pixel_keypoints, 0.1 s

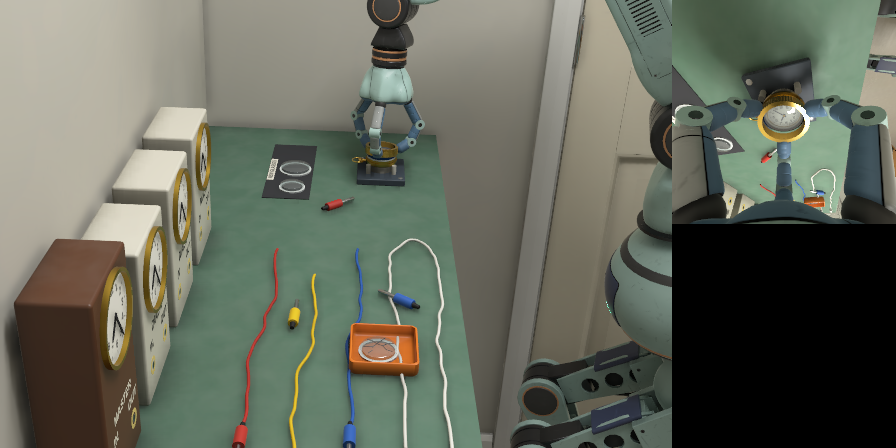R 81 -131 1615, -6 93 36, 69 30 -66, 51, tips 0 -35 139, 29 16 138, -28 17 138. Base. Camera 678, 3 -89 -46

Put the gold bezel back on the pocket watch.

R549290497533382497556396504t500508497i489495496m510495496 B500500500
